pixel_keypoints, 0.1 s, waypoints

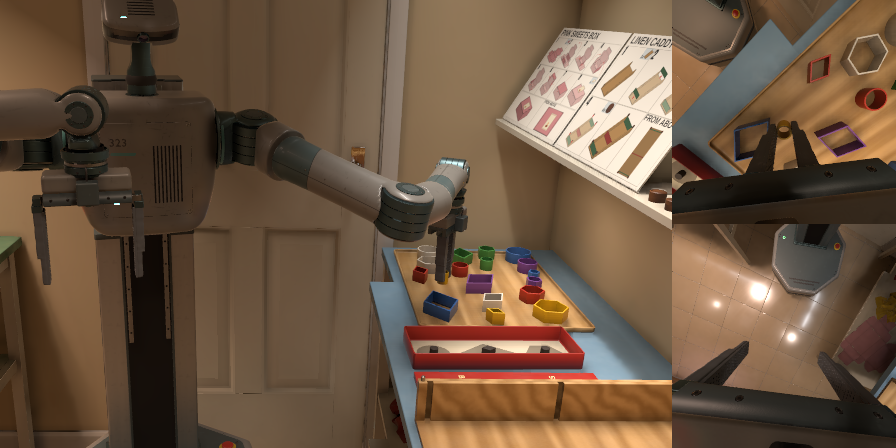R -390 77 1118, -4 95 30, 95 -6 32, 128. L 267 125 1728, -4 95 30, 52 -24 82, 26. Base. Camera 694, 4 -95 -30

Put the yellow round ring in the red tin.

R254463500209575500306563500 L606531421606600422599609424 B500500500
